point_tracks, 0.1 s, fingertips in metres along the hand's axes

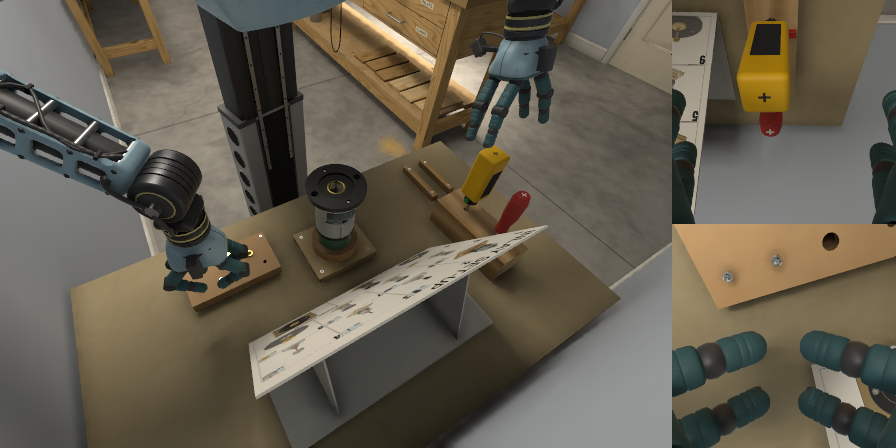R -207 98 573, -1 65 76, 97 -17 16, 16, tips 19 -16 109, 19 16 109, -19 16 109, -19 -16 109. L 293 -170 570, 13 78 61, 86 -39 32, 112, tips 19 66 131, 19 -66 131, -19 -66 131, -19 66 131. Base. Camera 1442, 2 -60 -80
0: (192.0, 236.8, 0.483)
1: (203.4, 282.5, 0.571)
2: (224.8, 278.4, 0.576)
3 thumb: (0.019, -0.016, 0.109)
4 index: (0.019, 0.016, 0.109)
5 middle: (-0.019, 0.016, 0.109)
6 ring: (-0.019, -0.016, 0.109)
10: (521.9, 45.4, 0.497)
11: (533.1, 112.2, 0.591)
12: (479.4, 135.3, 0.549)
13 thumb: (0.019, 0.066, 0.131)
14 index: (0.019, -0.066, 0.131)
15 middle: (-0.019, -0.066, 0.131)
16 ring: (-0.019, 0.066, 0.131)
base: (0.000, 0.000, 0.000)

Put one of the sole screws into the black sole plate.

0: (194.6, 241.6, 0.508)
1: (205.1, 282.4, 0.599)
2: (225.7, 278.6, 0.605)
10: (530.8, 44.1, 0.500)
11: (541.3, 110.7, 0.593)
12: (488.6, 134.0, 0.551)
